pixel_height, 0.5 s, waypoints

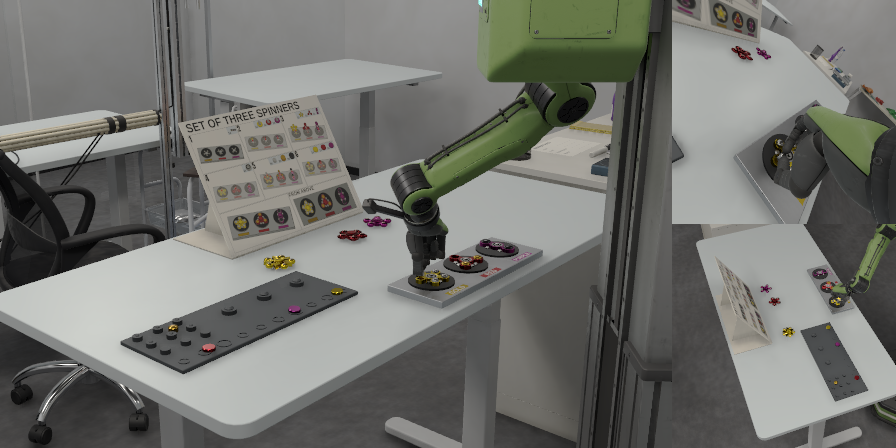R 159 630 1602, 4 100 0, 34 -1 94, 1, tips 17 35 106, 18 57 109, 6 45 63, -10 42 56. Camera 668, 0 32 95, 100 0 0

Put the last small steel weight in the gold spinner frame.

R422276031500501500499t501510495i502491494m500500500r500499501
